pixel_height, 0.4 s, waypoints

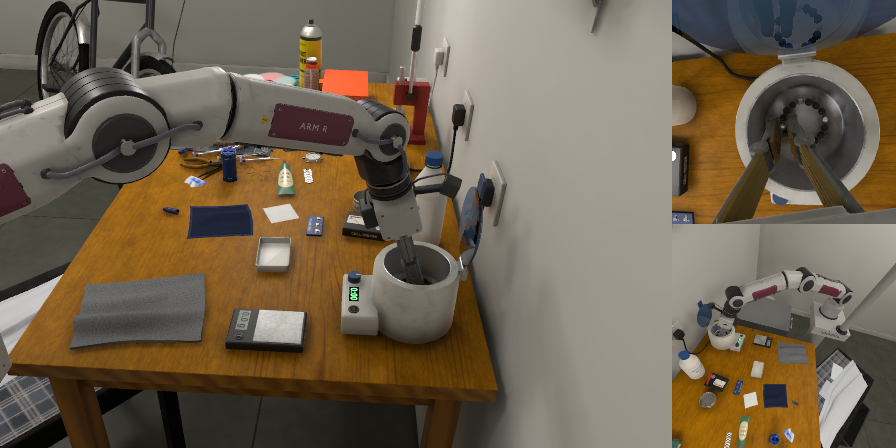R 148 594 761, 30 95 11, 9 9 -99, 9. Camera 669, 2 55 83, 100 -4 0

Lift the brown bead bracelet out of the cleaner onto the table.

R409233149502499495497
